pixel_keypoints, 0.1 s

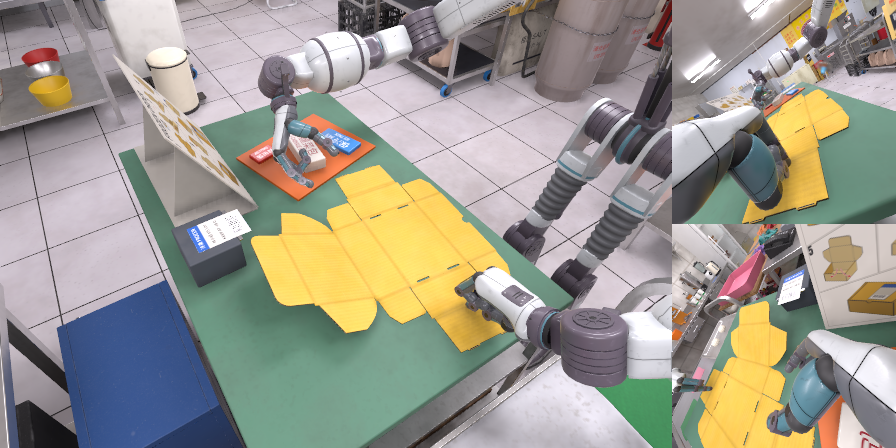R -40 -137 1020, 80 60 -3, -60 79 -10, 49, tips 21 10 153, 21 106 155, 8 54 93. L 265 160 829, -21 42 88, 54 80 -25, 0, tips 30 -54 100, 25 -63 154, 9 -54 93. Base. Camera 731, -1 -69 -72

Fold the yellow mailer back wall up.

R441373501489401501471434501t500500500i500500500m501500500 L665603525635635521630623521t500500500i499495501m500500500 B500500500
